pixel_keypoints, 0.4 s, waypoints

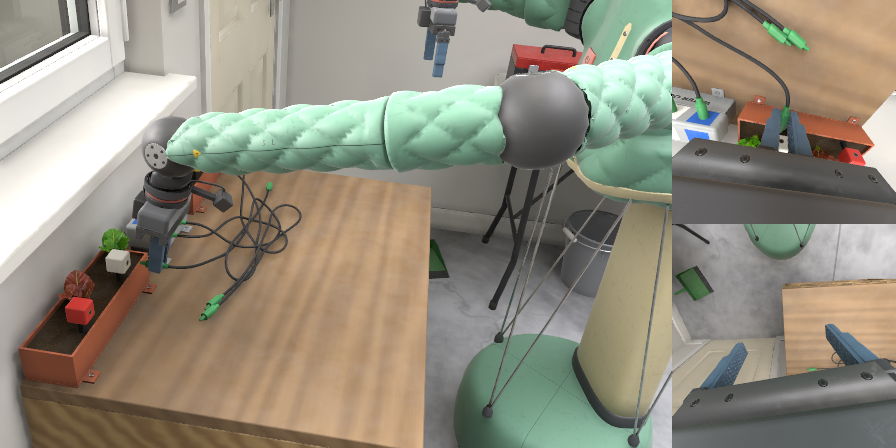R 210 -350 1417, -8 86 51, 4 52 -86, 110. L -286 60 1052, -25 82 52, -13 50 -86, 12. Camera 710, 8 -86 -51

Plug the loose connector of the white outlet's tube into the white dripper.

R605173499592245499602272499 L329460500318559505323548495
